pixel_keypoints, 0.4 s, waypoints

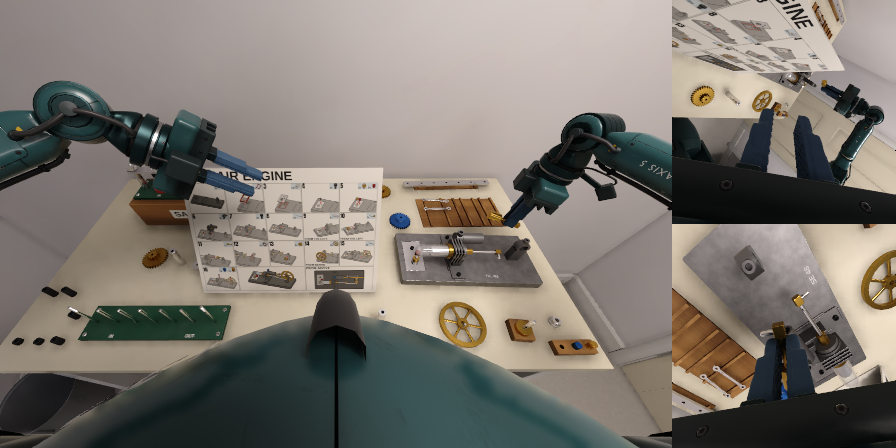R 393 -10 577, -16 68 72, -38 63 -68, 7. L -140 -69 420, 78 28 56, 55 -74 -39, 21. Base. Head 0 50. Camera 594, 0 -64 -77

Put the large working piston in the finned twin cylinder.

R705467606670513593673523604 L331386500419420500409450500 B500500500 E504498
